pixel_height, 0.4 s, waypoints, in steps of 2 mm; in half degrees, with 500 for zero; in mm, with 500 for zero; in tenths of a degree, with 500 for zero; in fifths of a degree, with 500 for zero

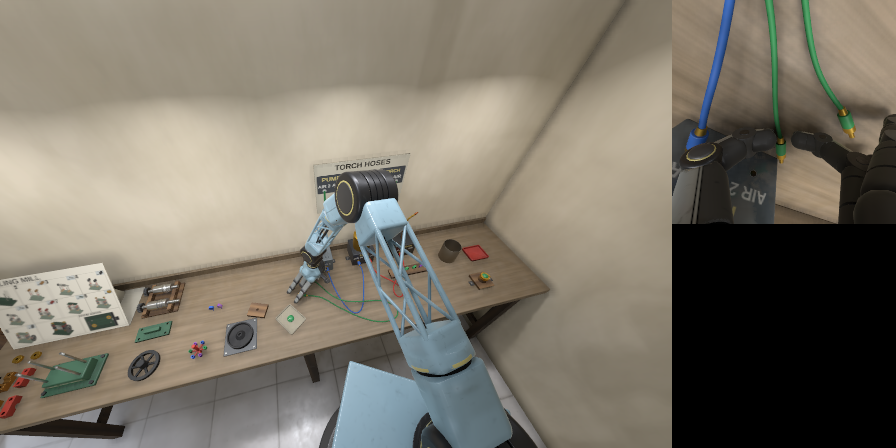R -116 1000 594, -9 99 8, -72 -1 -69, 17, tips 0 -22 158, 30 125 157, 0 19 160, -30 122 160. Base. Head 15 45. Camera 1814, 0 71 71, 100 0 0

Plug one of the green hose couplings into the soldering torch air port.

R312281402501500500500t500500500i500500500m500500500r500504496
